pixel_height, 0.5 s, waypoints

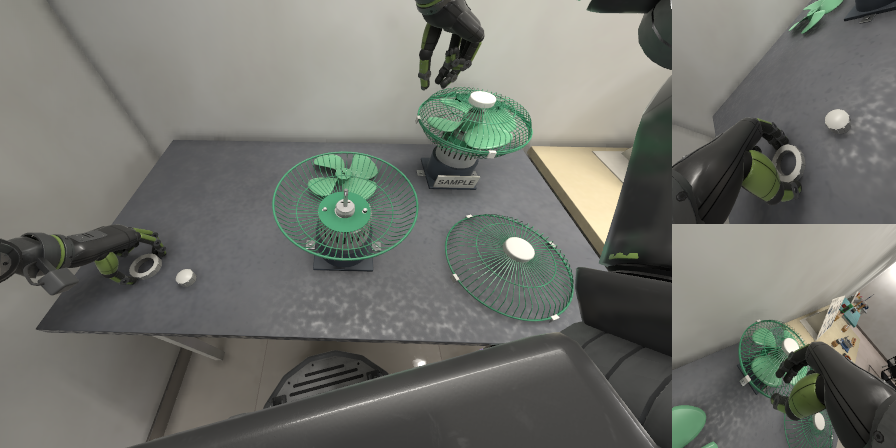R 192 209 506, 0 100 1, 92 -1 38, 22, tips 15 28 125, 24 65 126, 6 65 126, -10 41 66, -21 39 59. L -409 466 240, 0 100 0, -37 0 -93, 56, tips 15 -12 124, 24 -84 126, 6 -83 125, -10 -40 66, -22 -39 59. Base. Camera 480, 0 80 60, 100 0 0

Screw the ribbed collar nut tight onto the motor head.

R434079272500500500501t500500500m500500500l501500500 L143264014500500500481t500493500i500507500m500505500r500500499l501500499
